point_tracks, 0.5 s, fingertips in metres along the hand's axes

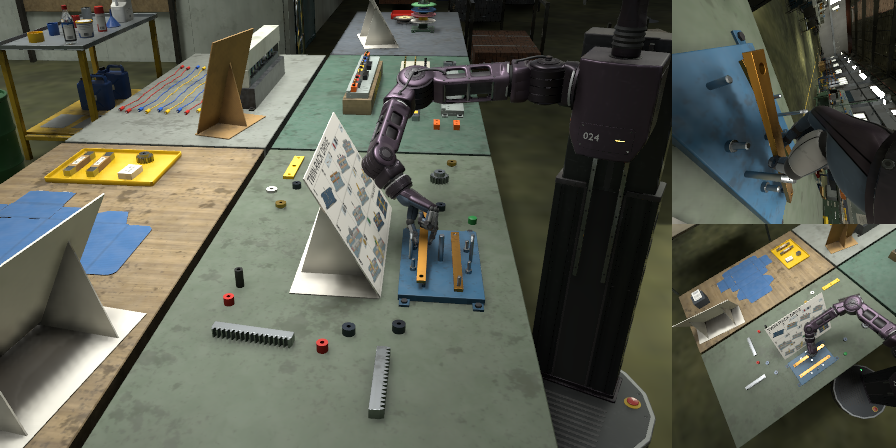R 195 35 1390, 1 100 -4, 99 -1 -15, 6, tips 14 25 104, 14 50 105, 5 38 53, -8 36 47, -18 35 42. Base. Camera 739, -2 -89 -46
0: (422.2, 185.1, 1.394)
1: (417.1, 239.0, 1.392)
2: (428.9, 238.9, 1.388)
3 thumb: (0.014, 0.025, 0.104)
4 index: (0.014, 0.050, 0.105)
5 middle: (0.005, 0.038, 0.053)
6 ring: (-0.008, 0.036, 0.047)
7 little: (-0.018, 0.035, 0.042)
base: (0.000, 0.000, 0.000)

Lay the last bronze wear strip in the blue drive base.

0: (425.0, 190.6, 1.411)
1: (420.4, 243.5, 1.394)
2: (429.4, 243.5, 1.392)
3 thumb: (0.016, 0.056, 0.089)
4 index: (0.019, 0.023, 0.090)
